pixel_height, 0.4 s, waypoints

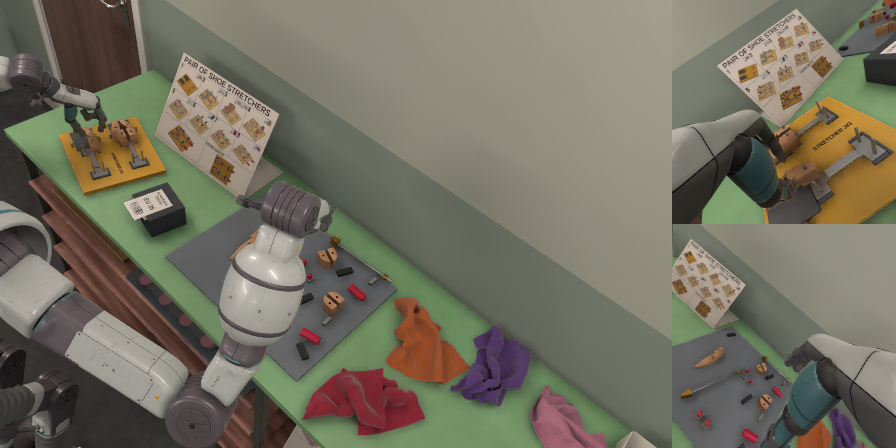R 47 943 791, 0 100 0, 46 0 89, 119, tips 21 -14 152, 30 130 154, 6 130 155. L -627 1223 1422, 6 100 3, -90 6 -44, 20, tips 21 -31 153, 22 -86 155, 9 -55 86. Base. Camera 1303, 9 74 67, 99 -13 0

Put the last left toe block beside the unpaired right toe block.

R302242359 L086113138500500500498t500500500i500501500m500500506 B500500500
